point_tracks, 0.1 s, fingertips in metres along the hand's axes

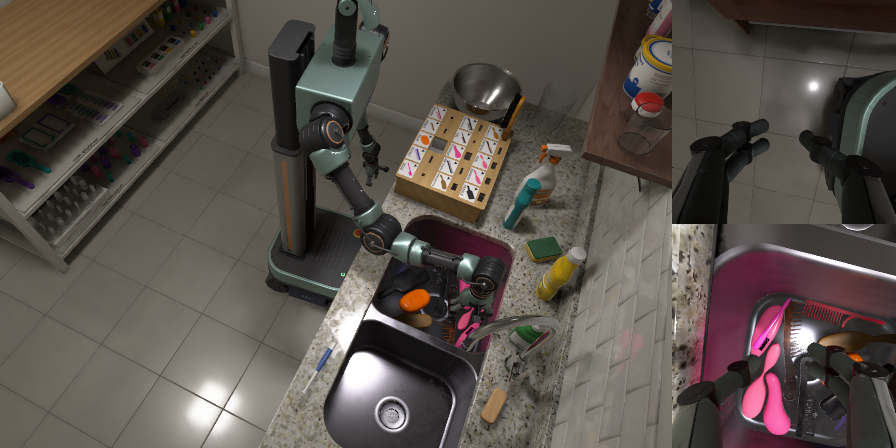R 388 275 1412, -4 62 78, -99 -15 6, 51, tips 0 -35 146, 12 33 147, -12 34 147. L 176 -215 2313, 8 46 88, -35 84 -41, 32, tips 0 25 145, 12 -24 147, -12 -23 146. Base. Camera 2193, 4 -55 -84
0: (476.2, 295.0, 1.319)
1: (477.1, 317.2, 1.410)
2: (453.1, 313.4, 1.414)
3 thumb: (0.000, -0.035, 0.146)
4 index: (0.012, 0.033, 0.147)
5 middle: (-0.012, 0.034, 0.147)
10: (370.8, 164.9, 2.207)
11: (369.3, 183.2, 2.302)
12: (372.7, 174.6, 2.324)
13 thumb: (0.000, 0.025, 0.145)
14 index: (0.012, -0.024, 0.147)
15 middle: (-0.012, -0.023, 0.146)
base: (0.000, 0.000, 0.000)

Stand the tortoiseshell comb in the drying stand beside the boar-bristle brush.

0: (465.9, 303.7, 1.370)
1: (466.7, 322.6, 1.466)
2: (443.6, 318.2, 1.471)
4 index: (0.012, 0.034, 0.147)
10: (370.8, 164.9, 2.207)
11: (369.3, 183.3, 2.302)
12: (372.7, 174.6, 2.324)
15 middle: (-0.012, -0.024, 0.146)
